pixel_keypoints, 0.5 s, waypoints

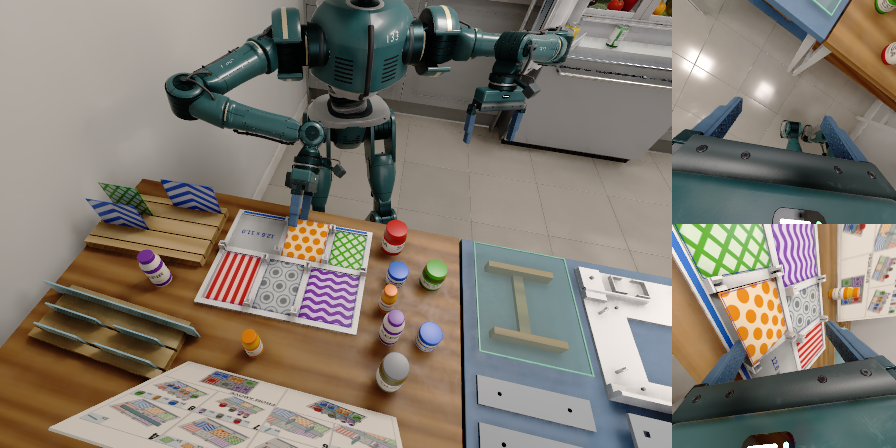R -91 -9 819, -16 98 8, -11 6 -99, 110. L 400 -228 868, 1 82 57, -99 8 -11, 110. Base. Camera 710, 3 -62 -78

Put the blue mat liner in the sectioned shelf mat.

R470421507468490506456494507 L664297500 B500500500
